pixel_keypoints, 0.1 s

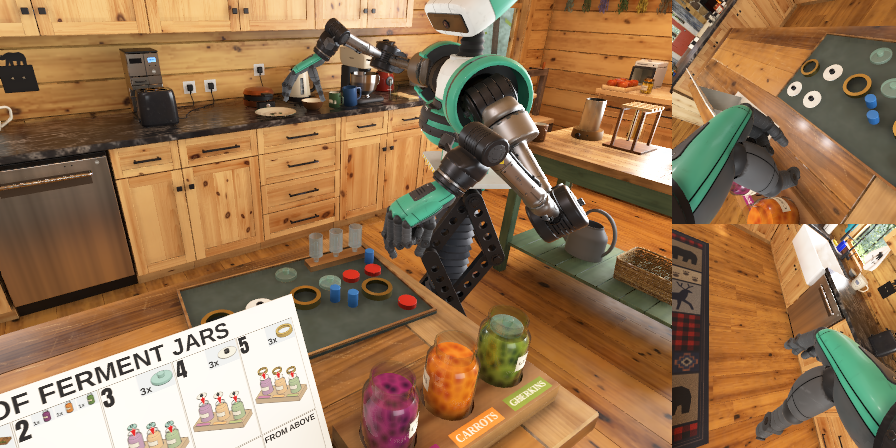R -102 -407 1392, -1 89 46, -100 -3 4, 96, tips 15 -12 123, 21 106 124, 4 106 125, -13 107 122, -28 104 102. L 125 47 769, 0 89 46, 99 -6 12, 18, tips 15 -24 124, 15 -70 126, 6 -43 74, -10 -41 66, -22 -39 59. Base. Camera 1547, 1 -89 -46

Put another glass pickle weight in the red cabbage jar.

R466251500t500500500 L547442555555531549533531554t500500500i500500500m500500500r500500499l500500499 B500500500
